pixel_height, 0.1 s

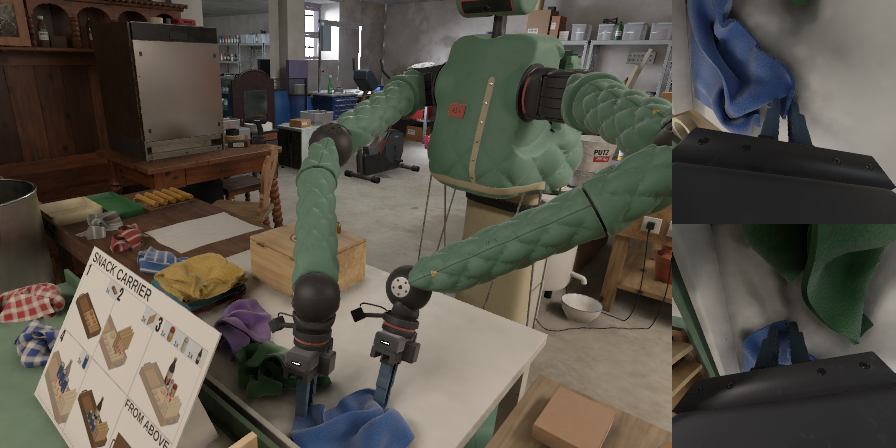R -45 600 658, -9 98 -20, 37 22 90, 15. L 101 596 686, -23 91 -36, 47 42 77, 12. Camera 616, 1 35 94, 100 -2 0

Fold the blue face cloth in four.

R303405015499500500497 L381393020500500500498
